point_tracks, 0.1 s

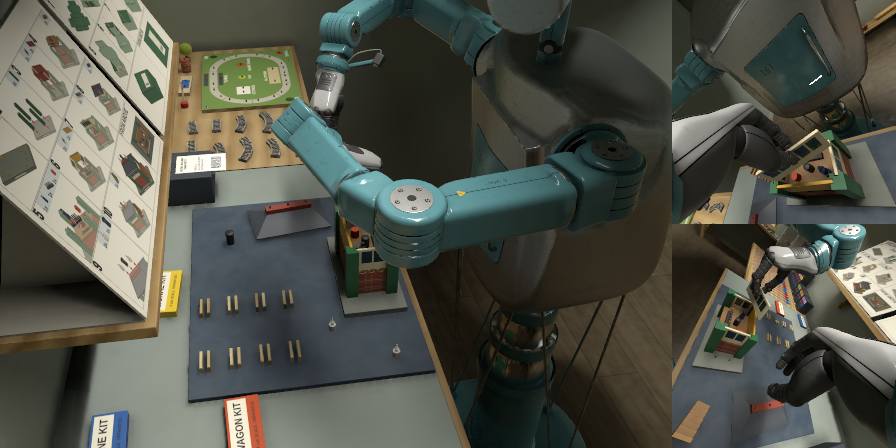R -17 -171 1409, -2 83 56, -36 52 -77, 25, tips 15 27 124, 21 67 125, 4 67 125. L 49 -37 1245, 7 78 63, -83 40 -40, 1, tips 15 -38 125, 21 -53 126, 4 -54 125. Base. Camera 915, -1 -80 -60
0: (327.0, 84.3, 1.341)
1: (330.5, 135.0, 1.426)
2: (322.3, 144.2, 1.391)
3: (0.015, 0.027, 0.124)
4: (0.021, 0.067, 0.125)
5: (0.004, 0.067, 0.125)
10: (359.1, 146.1, 1.170)
11: (357.7, 204.5, 1.241)
12: (366.9, 200.2, 1.249)
13: (0.015, -0.038, 0.125)
14: (0.021, -0.053, 0.126)
15: (0.004, -0.054, 0.125)
base: (0.000, 0.000, 0.000)

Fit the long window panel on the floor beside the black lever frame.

0: (326.9, 84.4, 1.342)
1: (330.5, 135.0, 1.426)
2: (322.2, 144.4, 1.391)
3: (0.015, 0.028, 0.124)
4: (0.021, 0.067, 0.126)
10: (368.3, 141.5, 1.181)
11: (366.5, 199.7, 1.252)
12: (376.3, 196.4, 1.258)
13: (0.018, -0.056, 0.118)
14: (0.020, -0.040, 0.121)
15: (0.004, -0.049, 0.122)
